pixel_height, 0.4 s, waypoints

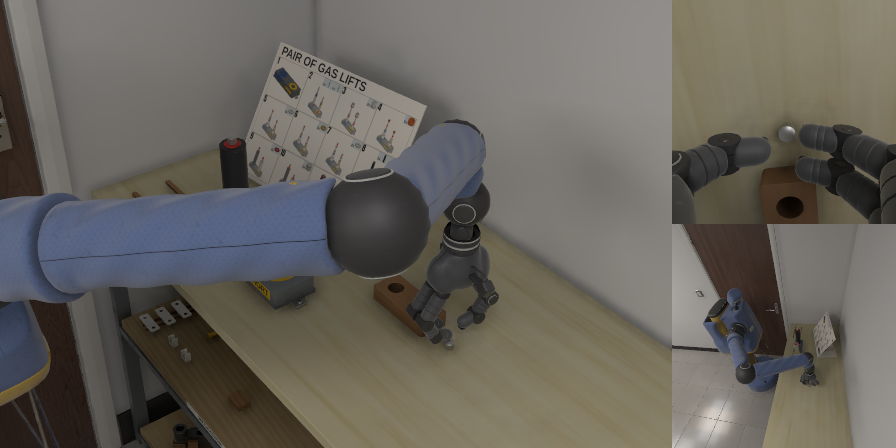R 195 1074 1232, -1 100 1, -90 -1 -44, 21, tips 0 -22 159, 15 21 160, -15 21 160. Base. Camera 1114, 0 57 82, 100 0 0

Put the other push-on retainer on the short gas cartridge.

R451332031500500499499t500501499i500500500m500500500 B500500500
